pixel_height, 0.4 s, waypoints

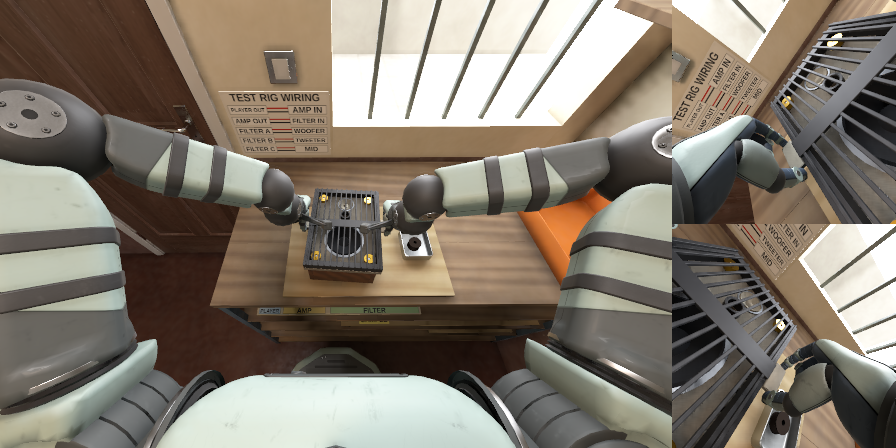R 136 504 344, 0 100 0, 7 0 100, 21, tips 12 17 104, 13 64 105, 6 38 52, -8 36 47. L -85 504 360, -2 100 -1, -6 -1 -100, 22, tips 12 -16 104, 12 -62 105, 5 -38 53, -8 -36 47. Base. Head 0 55. Camera 635, 0 82 57, 100 0 0

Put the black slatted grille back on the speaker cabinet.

R385225133500500500505t500496500i500505500m500500500r500499500 L304220132500500500504t500503499i500495500m500500500r500500500
